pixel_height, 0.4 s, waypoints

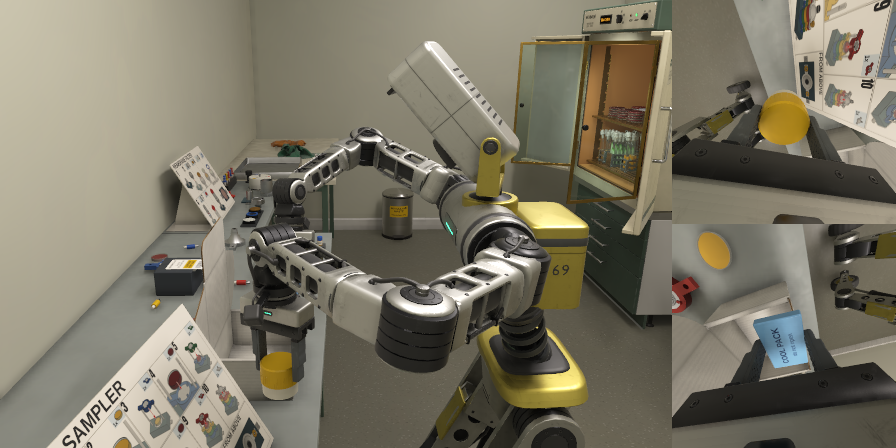R -114 516 1192, -3 97 -24, 99 0 -10, 54. L -97 496 808, 0 100 0, -87 0 50, 61. Base. Camera 687, 0 30 95, 100 1 0

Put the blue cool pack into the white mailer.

R267302143499490500495 L278366191500500500490 B500500500
